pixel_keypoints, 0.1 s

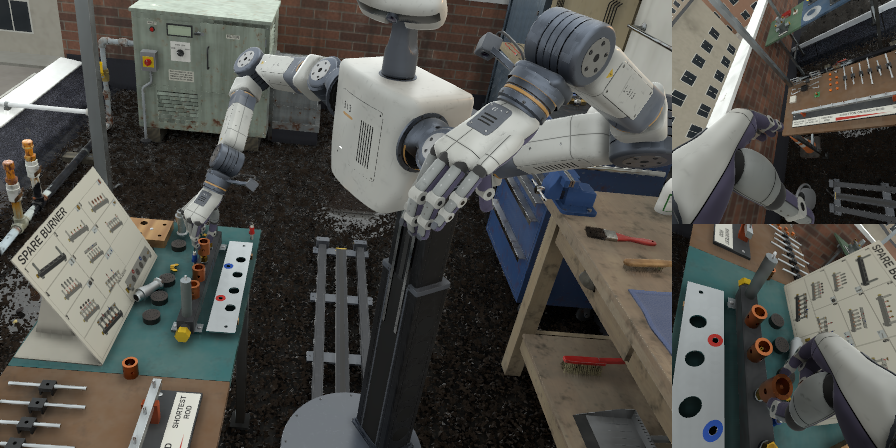R -344 48 1540, -11 85 51, -54 38 -75, 16, tips 15 25 124, 15 67 125, 6 45 63, -10 42 56, -22 42 51. L 136 -16 707, -10 85 52, 87 -18 47, 96, tips 15 12 123, 21 -106 124, 4 -106 125, -13 -107 122, -28 -104 102. Base. Camera 1832, 10 -85 -52

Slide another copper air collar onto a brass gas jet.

R367468501370525497365530505t501513497i501488497m500500500r500500500l501499501 L634338500 B500500500
